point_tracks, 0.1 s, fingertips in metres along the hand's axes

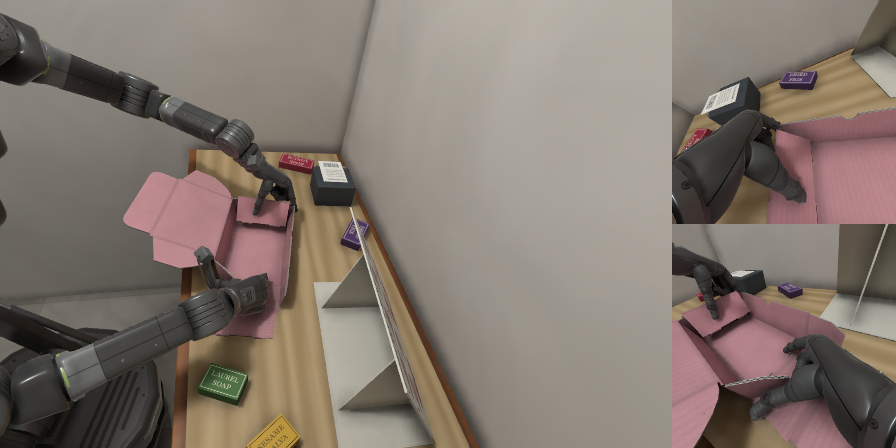R -220 142 846, -43 9 90, 88 -16 44, 67, tips 34 -9 118, 22 102 125, 6 44 74, -10 41 66, -20 39 59. L -163 -41 999, -10 88 47, -89 13 -43, 68, tips 14 11 123, 19 -100 126, 6 -44 73, -10 -40 66, -21 -39 60. Base. Camera 716, 19 -74 -65
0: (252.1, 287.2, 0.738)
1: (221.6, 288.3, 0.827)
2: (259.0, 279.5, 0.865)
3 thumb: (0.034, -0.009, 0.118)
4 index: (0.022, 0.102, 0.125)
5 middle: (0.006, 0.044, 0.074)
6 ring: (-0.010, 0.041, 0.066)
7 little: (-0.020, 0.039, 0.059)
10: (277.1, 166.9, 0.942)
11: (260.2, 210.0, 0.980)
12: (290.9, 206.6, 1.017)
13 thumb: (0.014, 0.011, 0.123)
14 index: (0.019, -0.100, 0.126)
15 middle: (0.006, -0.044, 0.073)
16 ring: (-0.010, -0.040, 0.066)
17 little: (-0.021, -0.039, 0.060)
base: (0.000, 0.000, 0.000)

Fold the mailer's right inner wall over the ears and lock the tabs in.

0: (252.1, 291.4, 0.747)
1: (220.2, 291.6, 0.833)
2: (256.8, 283.6, 0.873)
3 thumb: (0.034, -0.011, 0.117)
4 index: (0.018, 0.100, 0.125)
6 ring: (-0.009, 0.040, 0.066)
7 little: (-0.021, 0.039, 0.060)
10: (275.4, 166.0, 0.955)
11: (262.6, 210.5, 0.982)
12: (289.0, 208.3, 1.010)
13 thumb: (-0.005, 0.001, 0.120)
14 index: (0.023, -0.102, 0.125)
15 middle: (0.006, -0.044, 0.075)
